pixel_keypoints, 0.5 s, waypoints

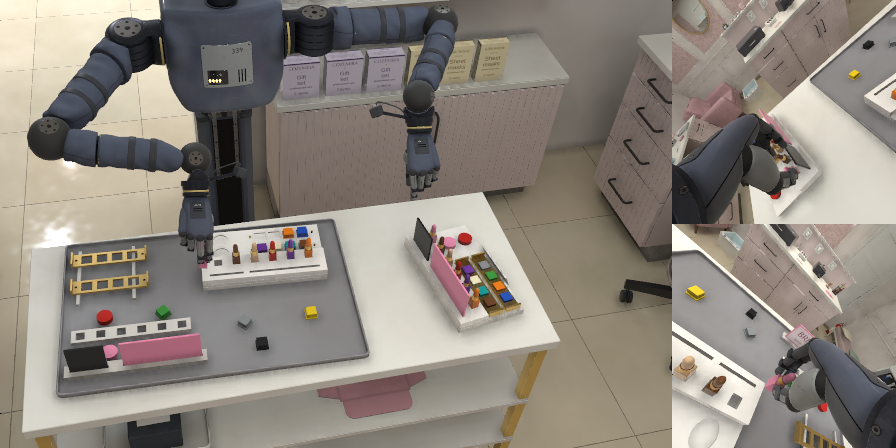R -306 68 1818, -11 76 64, 18 65 -74, 13, tips 15 33 124, 24 61 125, 6 60 125, -9 41 57, -21 40 52. L 181 -85 1890, -5 71 71, -12 -70 70, 21, tips 15 -22 124, 15 -72 125, 6 -44 74, -10 -40 66, -21 -39 60. Base. Camera 1468, 5 -70 -71

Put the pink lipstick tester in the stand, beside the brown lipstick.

R383469522381523519382532524t501514496i499495498m500493497r499503498l500501499 L580388500572438499575452501t500500500i500501500m500500500r500500499l500500500 B500500501
